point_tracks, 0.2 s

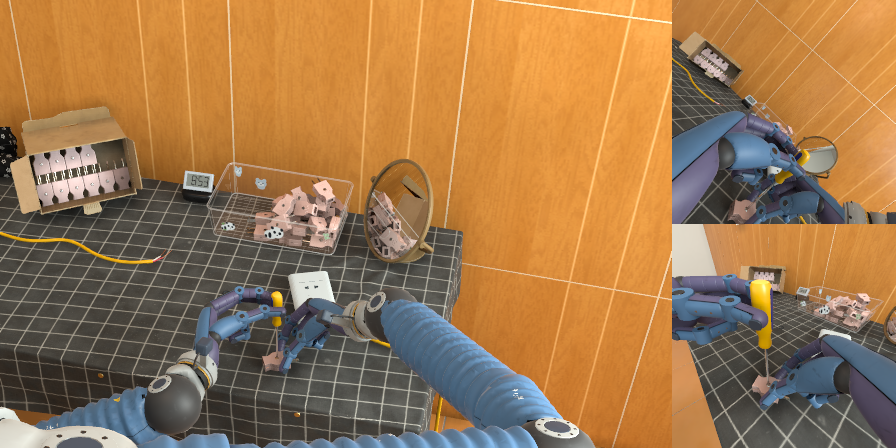R -85 219 1787, -64 69 34, -26 -61 74, 15, tips 17 20 145, 15 61 142, 7 37 67, -9 32 59. L -102 134 1706, 87 -28 40, 48 59 -64, 13, tips 17 -27 145, 24 -55 142, 7 -55 142, -9 -29 61. Camera 1936, 3 -77 -64
0: (330.1, 307.3, 1.746)
1: (286.3, 362.3, 1.774)
2: (281.5, 347.5, 1.800)
3: (0.017, 0.020, 0.145)
4: (0.015, 0.061, 0.142)
5: (0.007, 0.037, 0.067)
6: (-0.009, 0.032, 0.059)
10: (201.1, 331.5, 1.659)
11: (275.5, 313.9, 1.696)
12: (266.2, 300.5, 1.717)
13: (0.017, -0.027, 0.145)
14: (0.024, -0.055, 0.142)
15: (0.007, -0.055, 0.142)
16: (-0.009, -0.029, 0.061)

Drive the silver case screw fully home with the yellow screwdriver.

0: (330.0, 307.5, 1.747)
1: (285.1, 359.3, 1.780)
2: (282.4, 350.8, 1.795)
3: (0.015, 0.029, 0.145)
4: (0.016, 0.052, 0.139)
5: (0.007, 0.037, 0.066)
6: (-0.009, 0.033, 0.059)
10: (201.2, 331.9, 1.660)
11: (273.7, 311.8, 1.701)
12: (268.1, 303.6, 1.714)
13: (0.018, -0.057, 0.141)
14: (0.021, -0.040, 0.136)
15: (0.005, -0.041, 0.135)
